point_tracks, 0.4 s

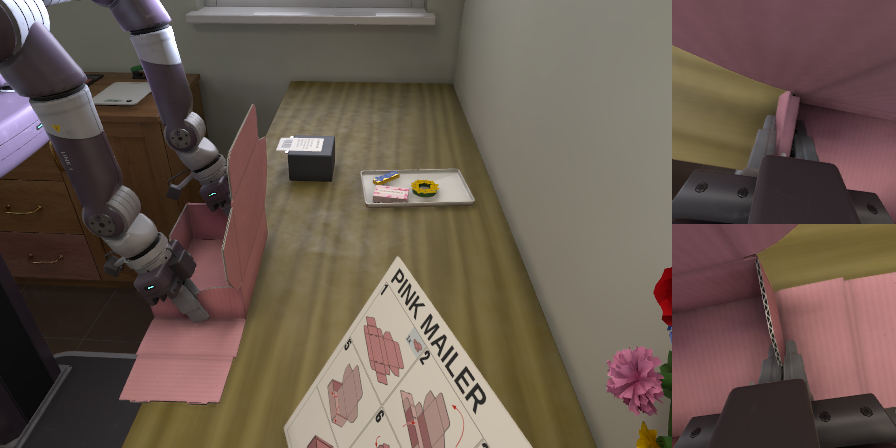R -232 149 813, 43 75 50, -4 57 -82, 6. L -187 1 996, 42 77 47, -3 53 -85, 20. Base. Camera 1383, -1 -82 -57
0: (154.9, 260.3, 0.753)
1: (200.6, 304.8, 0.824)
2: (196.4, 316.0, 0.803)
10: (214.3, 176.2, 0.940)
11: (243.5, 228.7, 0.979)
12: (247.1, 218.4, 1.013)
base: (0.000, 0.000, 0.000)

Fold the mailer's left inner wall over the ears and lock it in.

0: (153.9, 263.8, 0.758)
1: (199.2, 309.2, 0.826)
2: (196.0, 317.6, 0.809)
10: (218.2, 184.5, 0.945)
11: (248.4, 234.1, 0.991)
12: (251.4, 225.7, 1.016)
base: (0.000, 0.000, 0.001)
